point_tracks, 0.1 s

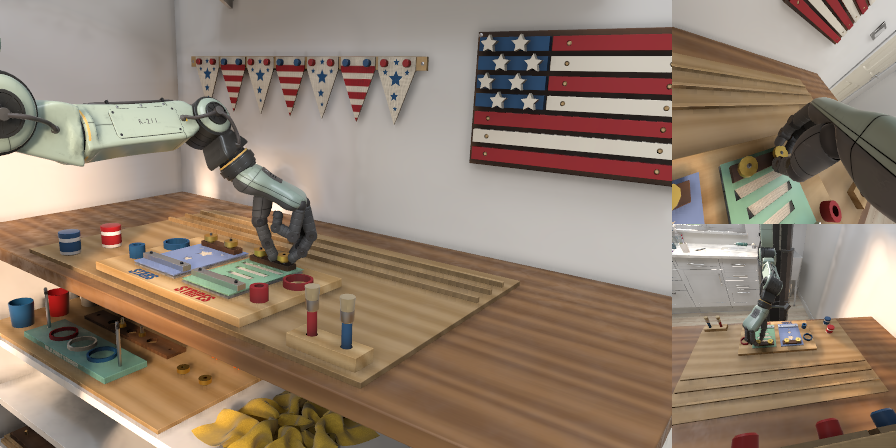R -95 49 1082, 0 97 26, 100 -1 3, 16, tips 19 39 149, 31 74 150, 8 74 150, -13 52 67. Base. Camera 380, 2 -97 -24
0: (280.2, 184.3, 1.051)
1: (272.0, 250.4, 1.081)
2: (292.3, 250.1, 1.083)
3: (0.019, 0.039, 0.149)
4: (0.031, 0.074, 0.150)
5: (0.008, 0.074, 0.150)
6: (-0.013, 0.052, 0.067)
base: (0.000, 0.000, 0.000)

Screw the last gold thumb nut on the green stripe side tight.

0: (280.4, 183.5, 1.054)
1: (276.5, 249.2, 1.085)
2: (288.0, 250.0, 1.080)
3: (0.023, 0.054, 0.145)
4: (0.029, 0.066, 0.148)
5: (0.008, 0.067, 0.146)
